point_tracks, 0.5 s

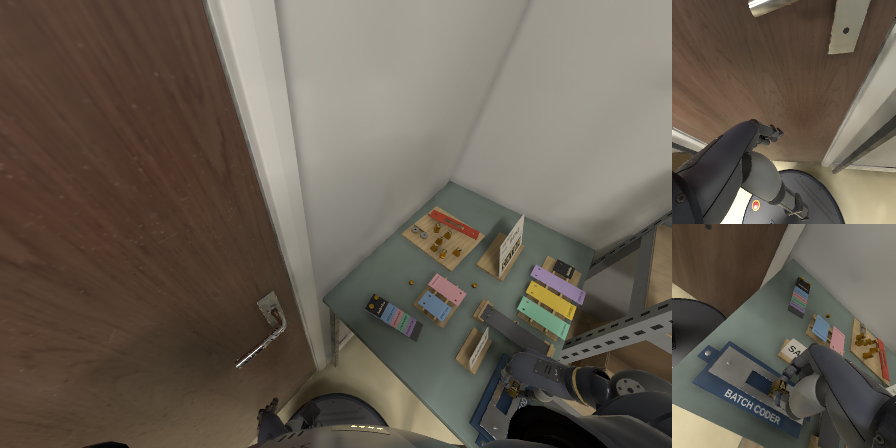R 401 369 528, 13 76 64, -68 -40 61, 2, tips 15 35 124, 16 60 125, 7 44 63, -10 42 56, -22 41 51. L -95 441 545, 29 37 88, 93 13 -35, 96, tips 15 12 123, 21 -106 124, 4 -106 125, -13 -107 122, -28 -104 102. Base. Camera 696, 0 -66 -75
0: (536.4, 368.7, 0.451)
1: (519.9, 392.1, 0.522)
2: (508.4, 383.8, 0.535)
3: (0.015, 0.035, 0.124)
4: (0.016, 0.060, 0.125)
5: (0.007, 0.044, 0.063)
6: (-0.010, 0.042, 0.056)
7: (-0.022, 0.041, 0.051)
10: (265.5, 436.4, 0.439)
11: (316.4, 424.9, 0.525)
12: (273.0, 403.8, 0.566)
13: (0.015, 0.012, 0.123)
14: (0.021, -0.106, 0.124)
15: (0.004, -0.106, 0.125)
16: (-0.013, -0.107, 0.122)
17: (-0.028, -0.104, 0.102)
base: (0.000, 0.000, 0.000)

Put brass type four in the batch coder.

0: (538.6, 370.7, 0.455)
1: (517.5, 390.8, 0.530)
2: (507.7, 383.2, 0.542)
3: (0.017, 0.052, 0.117)
4: (0.019, 0.043, 0.119)
6: (-0.011, 0.042, 0.056)
7: (-0.021, 0.041, 0.051)
10: (265.5, 436.6, 0.439)
11: (316.5, 425.0, 0.525)
12: (273.0, 403.9, 0.566)
